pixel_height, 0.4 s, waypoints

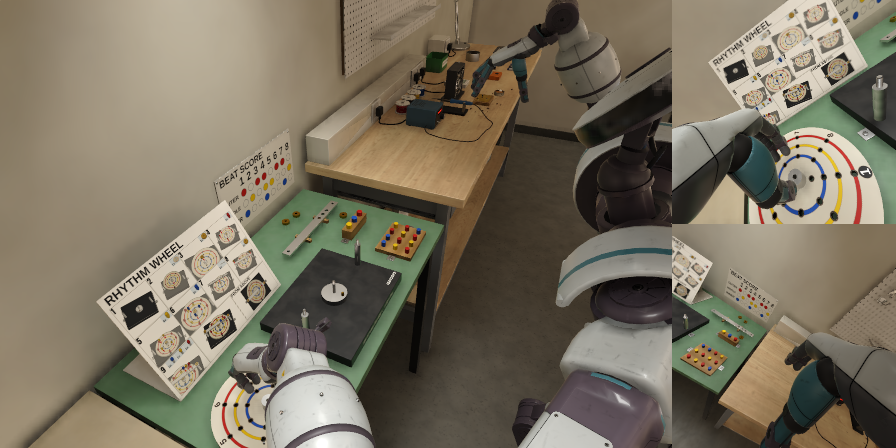R 475 492 1296, 0 100 0, -89 0 46, 119, tips 21 -14 152, 30 130 154, 6 130 154. L -185 844 553, -1 100 0, 89 1 -46, 42, tips 21 -27 153, 33 -90 155, 9 -89 154. Base. Camera 923, -2 60 80, 100 4 0

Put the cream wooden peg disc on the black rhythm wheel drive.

R499093431t500500500i500500500m500500500 L268400035500500500501t500500500i500500500m500500500 B500500500
